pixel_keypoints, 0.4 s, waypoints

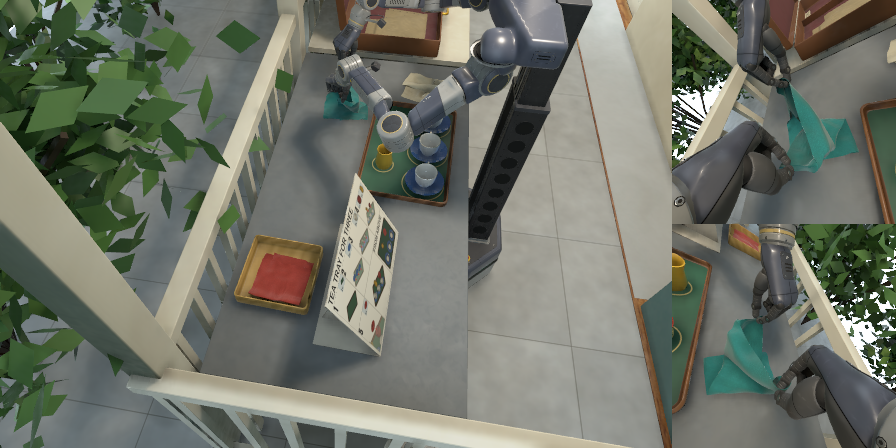R 44 -610 1772, 4 55 84, -74 57 -34, 0, tips 15 40 123, 18 51 124, 7 45 63, -10 43 55, -22 42 50. L 22 -459 1701, 1 59 80, 34 76 -56, 0, tips 15 -40 123, 16 -55 124, 7 -45 63, -10 -43 56, -22 -42 51. Base. Camera 1270, 0 -57 -82

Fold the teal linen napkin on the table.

R510206492515244493511249494t502506498i500496499m500500501r500500500l500500500 L502249478505299473503295474t500494498i500506498m500500501r500500500l500500500 B500500500
